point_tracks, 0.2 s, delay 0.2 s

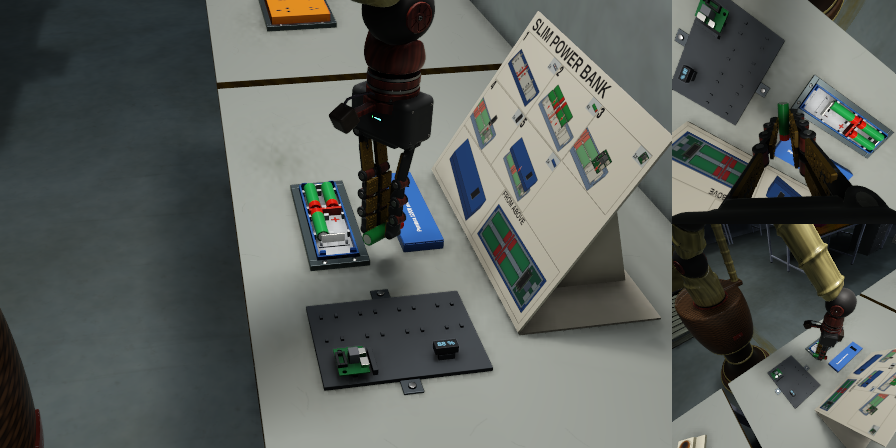R 63 -6 1123, -3 86 52, -71 -38 59, 17. Camera 683, 0 -84 -55
0: (389.0, 133.8, 1.061)
1: (394.2, 223.6, 1.112)
2: (373.0, 213.0, 1.134)

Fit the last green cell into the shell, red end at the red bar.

0: (367.0, 121.0, 1.092)
1: (377.0, 205.4, 1.150)
2: (354.7, 205.2, 1.151)
